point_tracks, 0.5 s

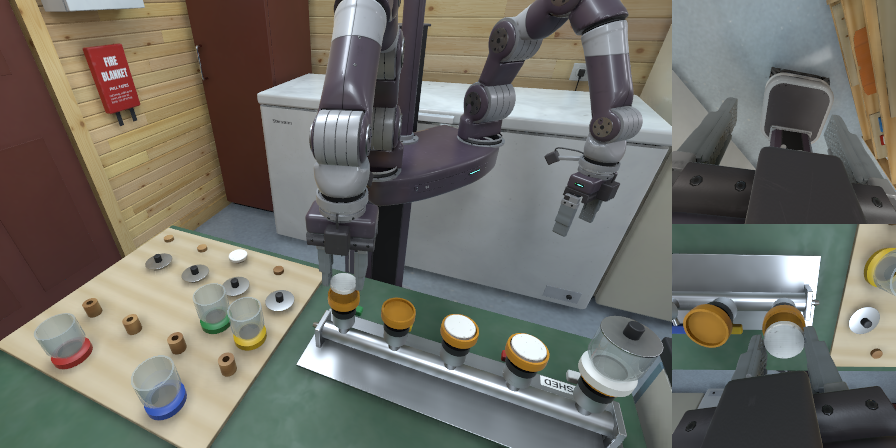R 12 83 552, 3 84 55, -98 -9 19, 41. L 541 -4 803, 2 84 55, -86 29 -42, 94. Base. Camera 537, -2 -84 -54
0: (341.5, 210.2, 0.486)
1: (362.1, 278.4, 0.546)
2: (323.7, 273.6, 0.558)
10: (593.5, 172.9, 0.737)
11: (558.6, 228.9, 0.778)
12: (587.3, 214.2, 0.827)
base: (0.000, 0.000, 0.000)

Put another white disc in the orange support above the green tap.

0: (341.8, 217.0, 0.492)
1: (359.1, 283.6, 0.552)
2: (327.2, 279.5, 0.562)
10: (593.7, 173.1, 0.737)
11: (558.8, 229.1, 0.778)
12: (587.5, 214.4, 0.826)
